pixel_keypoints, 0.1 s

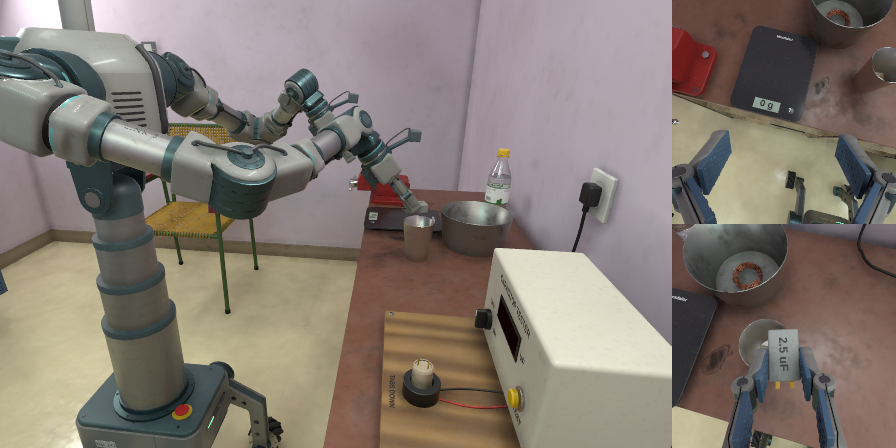R 168 -49 924, 62 69 37, 15 36 -92, 29. L 37 -182 1103, 57 74 35, 8 38 -92, 96. Camera 459, 0 -92 -38

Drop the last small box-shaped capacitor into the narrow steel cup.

R545412529572465523578473534 L487342500
